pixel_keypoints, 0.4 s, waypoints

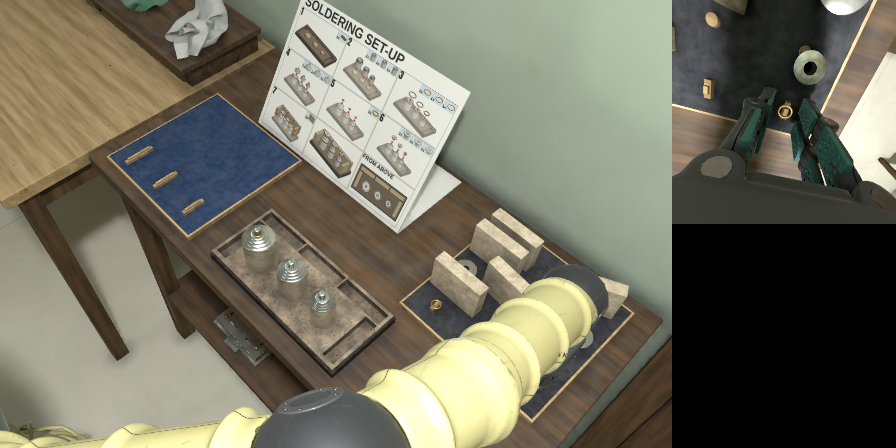R 300 235 992, -1 61 80, 67 59 -45, 31. Camera 977, 0 -61 -79

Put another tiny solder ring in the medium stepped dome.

R708677510
